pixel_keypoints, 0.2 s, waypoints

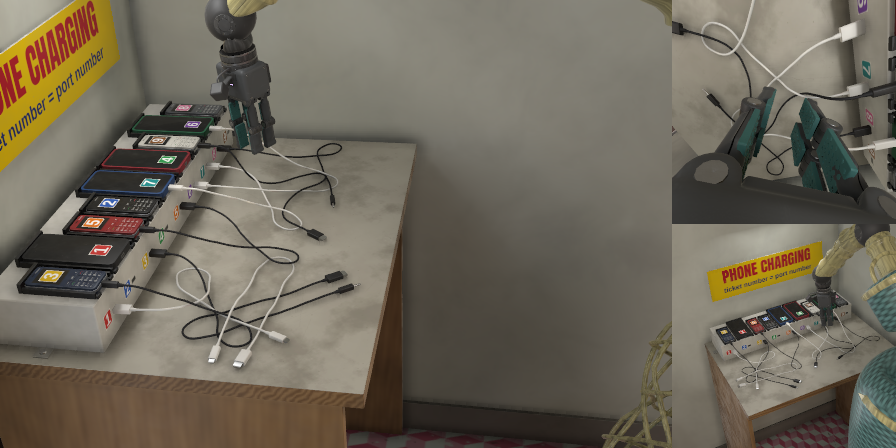R -148 -159 1581, 13 83 54, -69 -32 65, 30. Base. Camera 802, -4 -85 -52

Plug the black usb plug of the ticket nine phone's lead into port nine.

R415291488438385492415378486 B500500500
